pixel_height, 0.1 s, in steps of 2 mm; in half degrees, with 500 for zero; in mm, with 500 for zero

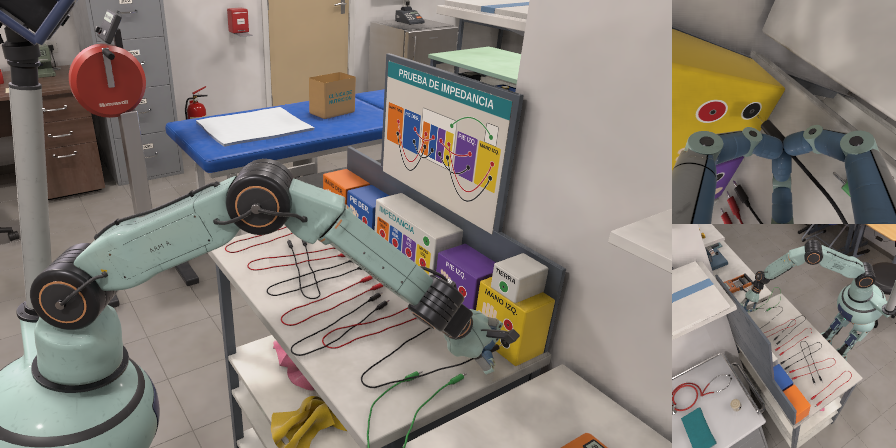R 311 772 918, 54 75 39, -64 66 -39, 3, tips 0 -10 130, 9 3 133, -8 2 133. Camera 1677, 0 47 88, 100 -1 0

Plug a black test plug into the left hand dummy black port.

R486350452499501499497t500500500i493498496m508498495
